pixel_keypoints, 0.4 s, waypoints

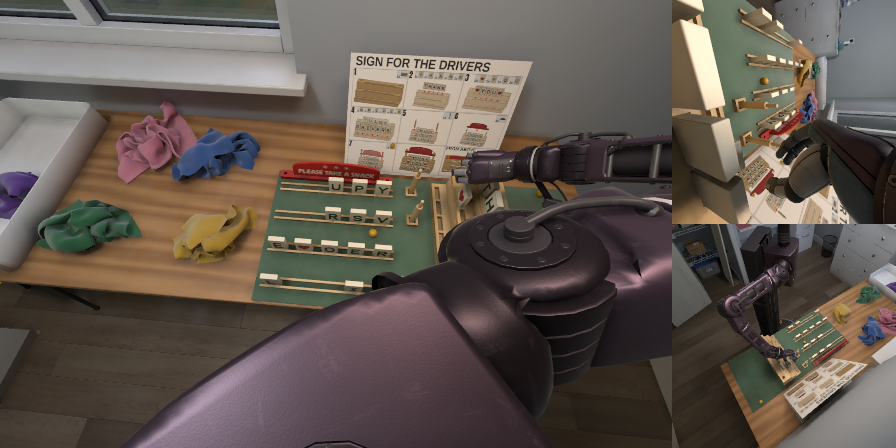R 297 -116 602, -1 -25 97, -99 15 3, 24, tips 13 20 104, 19 57 104, 4 57 104, -8 34 55, -18 33 50. Base. Head -32 64. Camera 656, 0 -44 -90

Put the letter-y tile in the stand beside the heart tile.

R661427554621398519604411499t500499500i500501501m500501501l501500499 B500500500
